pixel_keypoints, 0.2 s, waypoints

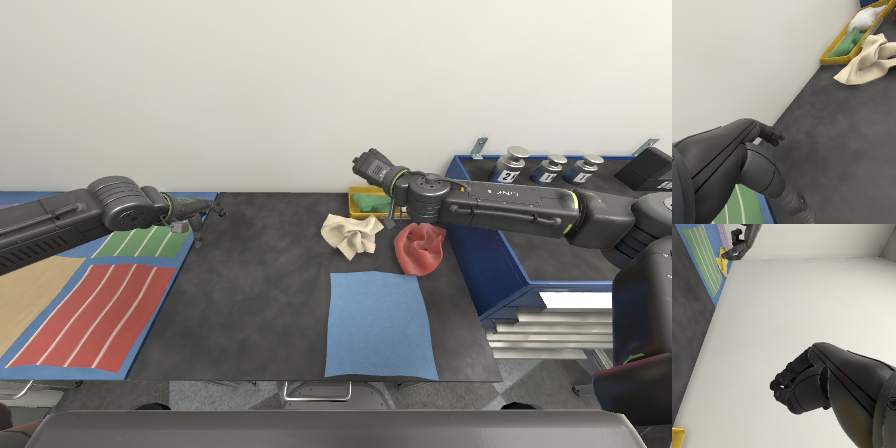R 62 -132 554, -8 -25 96, -82 -53 -21, 0, tips 13 38 102, 21 42 106, 4 41 105, -9 35 50, -18 34 46. L -311 10 558, 0 64 77, -26 74 -62, 81, tips 13 10 103, 20 -89 104, 5 -89 105, -8 -34 56, -17 -33 50. Base. Head 0 50. Camera 1398, 0 -64 -77

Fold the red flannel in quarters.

R555420631547460594545450611t500500500i500499500m499501501r500500500l500500500 L351451500t500501500r500500501l500500500 B500500500 E501500
